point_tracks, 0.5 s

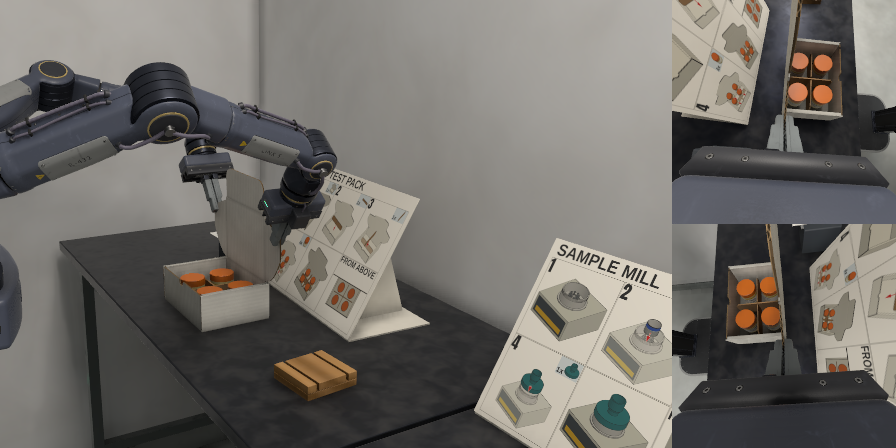R -112 27 1443, -32 66 68, 84 -12 52, 2. L -267 -40 1680, 29 92 -25, -84 13 -52, 2. Base. Camera 587, 2 -97 -26
0: (294.8, 194.5, 1.362)
1: (271.8, 237.8, 1.438)
2: (281.8, 236.3, 1.449)
10: (202.6, 156.9, 1.710)
11: (211.4, 205.6, 1.675)
12: (220.3, 204.5, 1.686)
base: (0.000, 0.000, 0.000)

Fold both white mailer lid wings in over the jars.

0: (276.8, 196.6, 1.346)
1: (263.9, 238.5, 1.433)
2: (274.3, 237.6, 1.439)
10: (188.6, 158.5, 1.689)
11: (205.7, 206.8, 1.663)
12: (212.9, 205.2, 1.677)
